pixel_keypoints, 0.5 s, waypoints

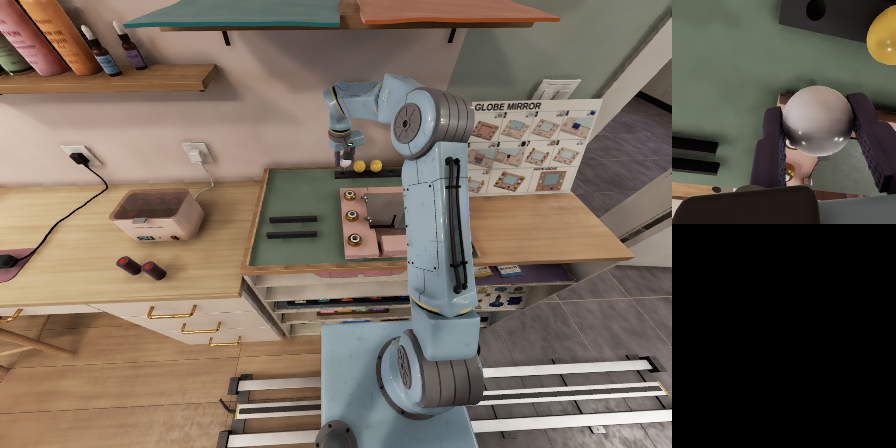R 10 -209 753, -1 61 79, 90 -34 28, 41. Base. Camera 576, 0 -62 -78

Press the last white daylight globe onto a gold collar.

R509394361499448387515446371 B500500500
